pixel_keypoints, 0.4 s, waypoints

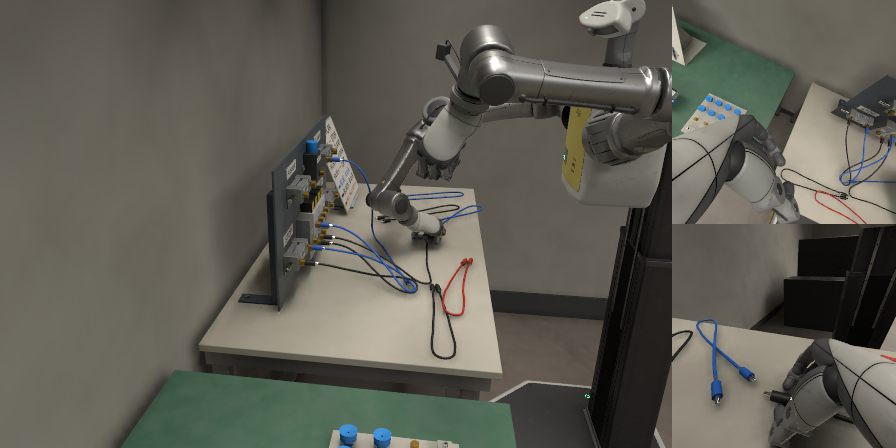R 296 47 1911, 8 56 83, 99 5 -13, 12, tips 16 31 122, 18 71 123, 7 47 80, -11 43 71. L 194 -110 1069, 24 35 90, 66 -74 11, 12, tips 16 -30 122, 18 -71 123, 6 -47 80, -11 -43 71. Base. Camera 759, 0 -93 -37

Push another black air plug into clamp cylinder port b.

R592490501587522501594521501t500503500i501496500m500500500r500500499 L600360500612397501599419500t500500500i500500500m500500500r500500500
